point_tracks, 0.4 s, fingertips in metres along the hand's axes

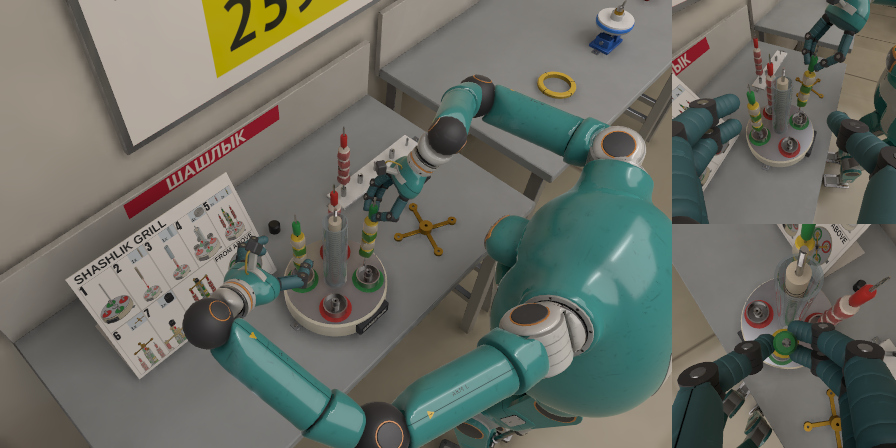R 81 -28 1273, -54 58 61, -26 -80 54, 9, tips 0 -15 145, 12 11 146, -12 12 146. L -92 56 1061, 38 -36 85, 90 34 -26, 73, tips 0 45 146, 12 -44 147, -12 -44 147. Base. Camera 1334, 0 -60 -80
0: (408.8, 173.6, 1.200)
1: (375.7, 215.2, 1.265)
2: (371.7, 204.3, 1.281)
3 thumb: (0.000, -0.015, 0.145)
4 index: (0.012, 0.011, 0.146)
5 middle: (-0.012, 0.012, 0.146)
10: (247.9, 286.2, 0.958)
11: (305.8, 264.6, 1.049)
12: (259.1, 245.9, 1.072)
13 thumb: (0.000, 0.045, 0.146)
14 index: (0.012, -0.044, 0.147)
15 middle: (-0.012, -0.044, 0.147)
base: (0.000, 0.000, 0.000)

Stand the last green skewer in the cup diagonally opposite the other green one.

0: (410.6, 175.2, 1.204)
1: (376.9, 215.0, 1.271)
2: (374.1, 207.4, 1.282)
3 thumb: (0.000, -0.006, 0.141)
4 index: (0.012, 0.004, 0.143)
5 middle: (-0.012, 0.005, 0.143)
10: (247.9, 286.2, 0.958)
11: (306.0, 264.8, 1.049)
12: (259.0, 245.9, 1.072)
13 thumb: (0.000, 0.046, 0.146)
14 index: (0.012, -0.045, 0.147)
15 middle: (-0.012, -0.045, 0.147)
